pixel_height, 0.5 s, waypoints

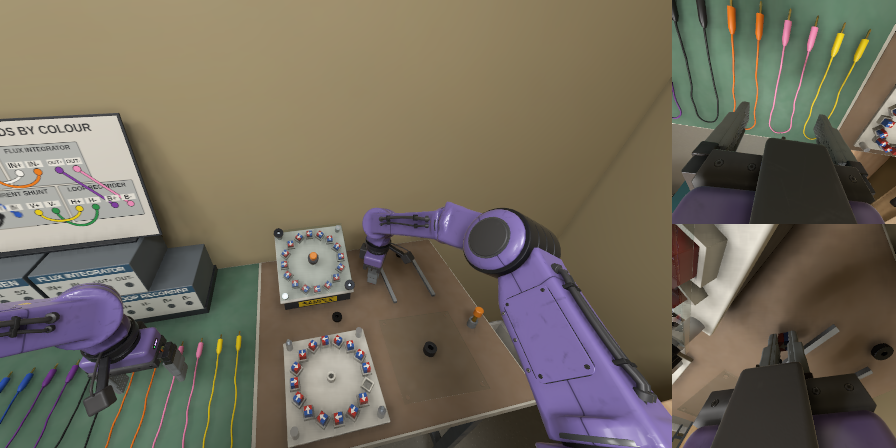R 115 625 532, 0 100 0, 37 0 93, 15. L -347 531 209, 0 100 0, 98 0 20, 94. Base. Camera 653, 0 62 79, 100 0 0

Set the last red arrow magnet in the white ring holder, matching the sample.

R372301061500442500485 L151376122 B500500500
